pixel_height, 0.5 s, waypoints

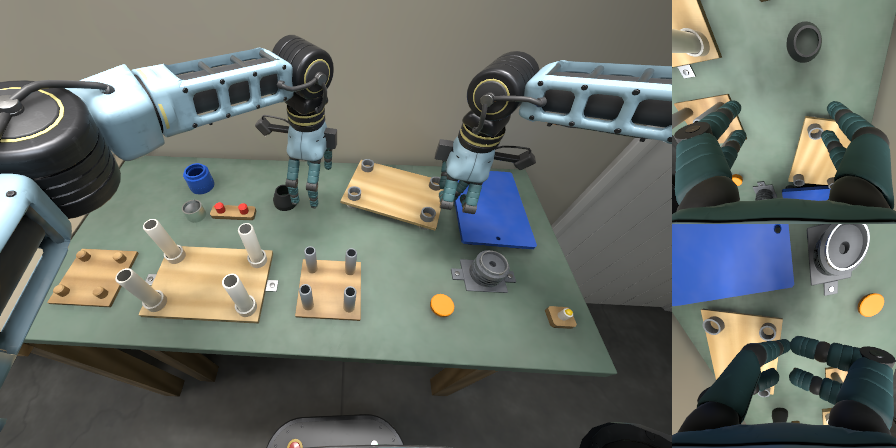R 214 431 379, 0 100 1, -24 1 -97, 0, tips 1 0 132, 19 13 105, -19 13 106, -19 -13 106. L -47 433 429, 0 100 0, 23 0 97, 90, tips 19 53 131, 19 -53 131, -19 -53 131, -19 53 131. Base. Camera 557, 0 80 60, 100 0 0

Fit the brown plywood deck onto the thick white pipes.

R450198126t500500500i500500500m500500500r500500500 L311179124500500500501t500500500i500500500m500500500r500500500 B540502476
